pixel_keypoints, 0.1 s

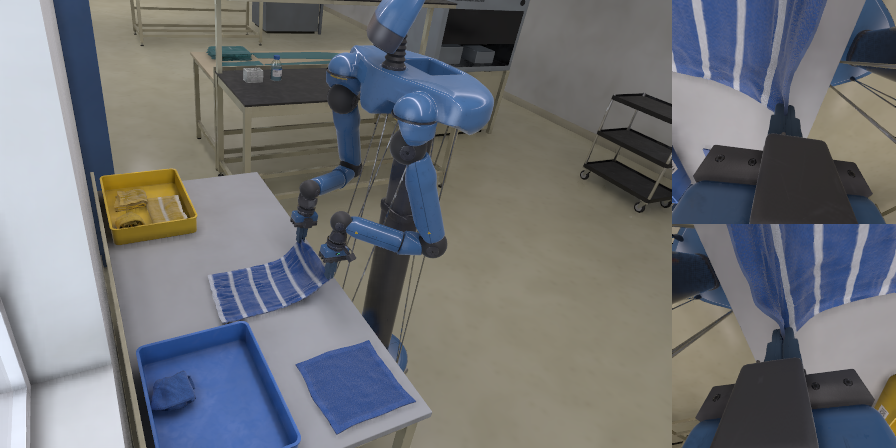R -142 60 1964, -19 85 50, -88 8 -47, 5. L -25 183 1795, -19 85 49, 87 -8 48, 3. Base. Camera 2045, 11 -84 -54

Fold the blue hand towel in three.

R470483502467521501464521504 L500534503496574502493574505 B500500500
